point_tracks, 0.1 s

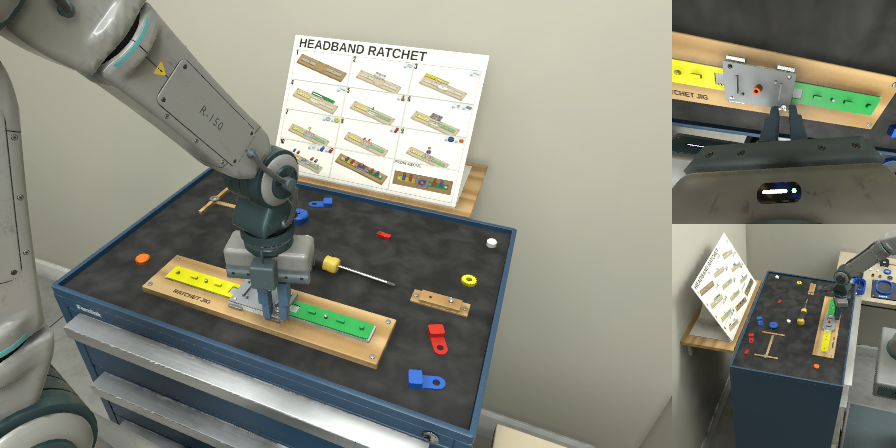R -86 123 699, 1 82 57, 99 7 -11, 13. Base. Camera 538, 0 -82 -57
0: (268.1, 241.5, 0.630)
1: (263.9, 306.8, 0.701)
2: (286.5, 308.9, 0.697)
base: (0.000, 0.000, 0.000)

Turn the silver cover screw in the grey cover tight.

0: (271.1, 241.5, 0.631)
1: (263.5, 311.7, 0.693)
2: (291.6, 303.7, 0.706)
